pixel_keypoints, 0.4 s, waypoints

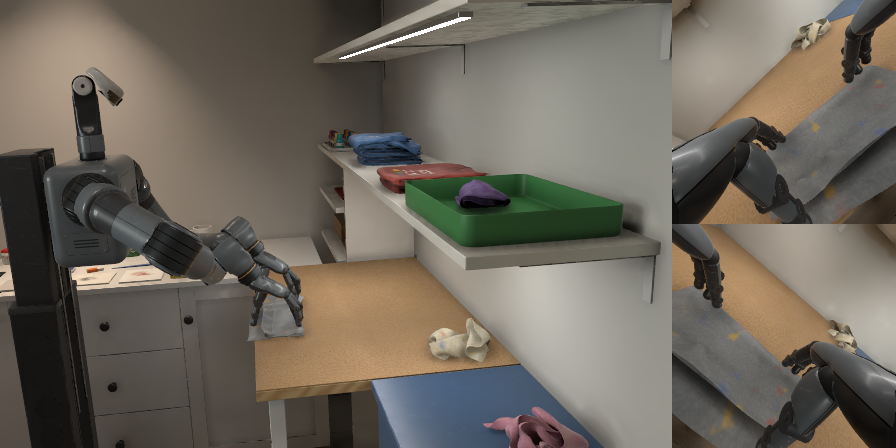R -159 254 1627, 3 98 22, 99 -6 14, 96, tips 17 -11 122, 29 105 124, 6 105 124, -18 105 121. L -176 211 1818, 3 97 23, -100 3 1, 96, tips 17 11 122, 29 -104 124, 6 -105 124, -18 -104 121. Base. Camera 1463, -4 -97 -22

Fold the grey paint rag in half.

R437576501424642503454639499t500524501i498480501m500481500r501484500 L438547499426605499454604499t500483501i498519500m500519500r501516500 B500500500
